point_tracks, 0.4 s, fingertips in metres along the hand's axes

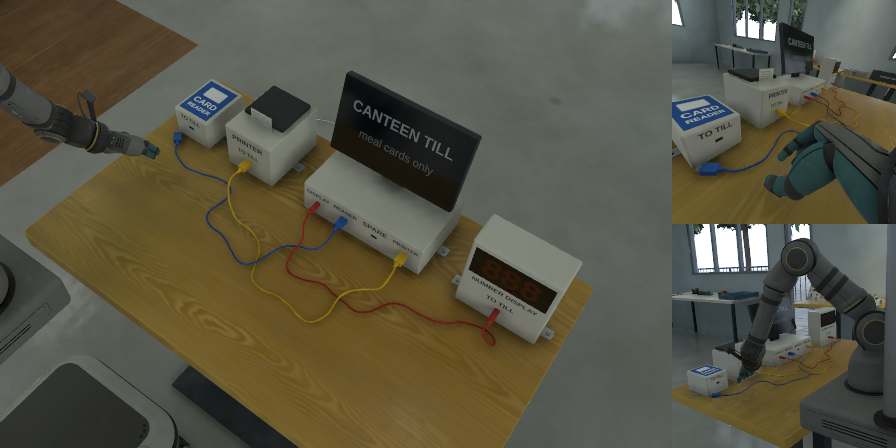R -410 -162 1457, 17 7 98, 94 30 -19, 13, tips 13 21 104, 13 57 105, 5 37 62. Base. Camera 1913, 4 -60 -80
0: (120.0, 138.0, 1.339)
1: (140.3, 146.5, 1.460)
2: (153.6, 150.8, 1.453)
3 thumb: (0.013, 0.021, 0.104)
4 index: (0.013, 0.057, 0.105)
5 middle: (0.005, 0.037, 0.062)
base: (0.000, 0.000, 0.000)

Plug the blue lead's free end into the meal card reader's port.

0: (150.9, 131.6, 1.374)
1: (156.5, 140.4, 1.493)
2: (173.2, 141.1, 1.494)
3 thumb: (0.013, 0.019, 0.104)
4 index: (0.013, 0.060, 0.105)
5 middle: (0.005, 0.037, 0.063)
